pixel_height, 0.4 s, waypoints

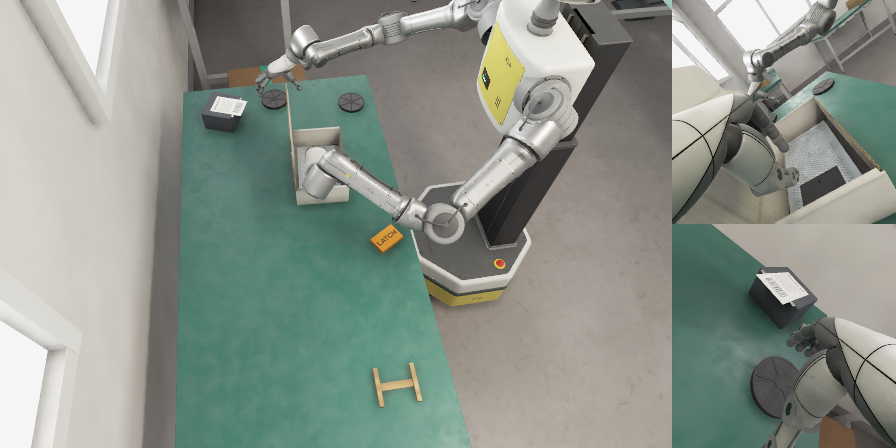R -197 1240 1386, 0 100 -1, -99 0 -14, 104, tips 7 -22 127, 25 122 129, 6 124 128, -11 123 125. L -35 1169 959, -4 94 34, 10 35 -93, 13, tips 15 -30 134, 16 -71 135, 7 -47 80, -11 -43 71. Base. Camera 1296, 1 84 54, 100 -1 0

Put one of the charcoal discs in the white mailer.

R272090052501504500500t500500500i501501500m500498500r500501500 L320168127500500500499t500500500i500500500m500500500r500500500 B500500500
